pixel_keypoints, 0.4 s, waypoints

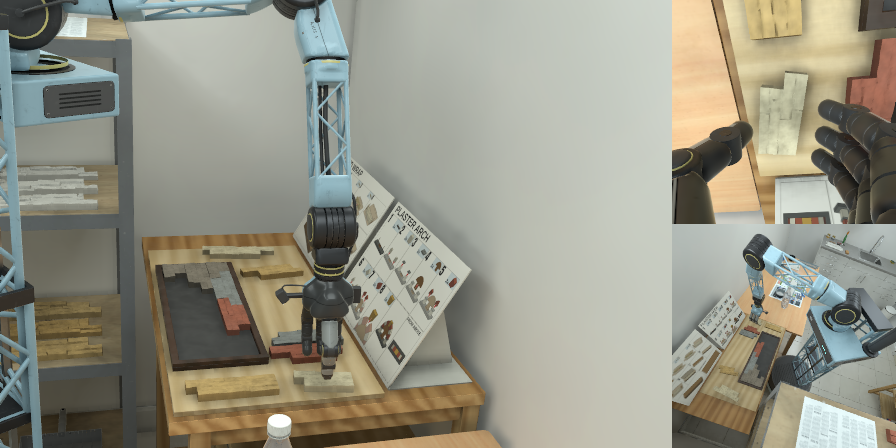R -23 266 1592, -5 94 33, -14 -34 93, 66, tips 0 -45 176, 30 43 178, 0 44 178, -30 44 178. Camera 870, 8 -94 -34

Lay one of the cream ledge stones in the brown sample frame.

R494620497491717496488683499t500500500i500500500m500500500r500500500
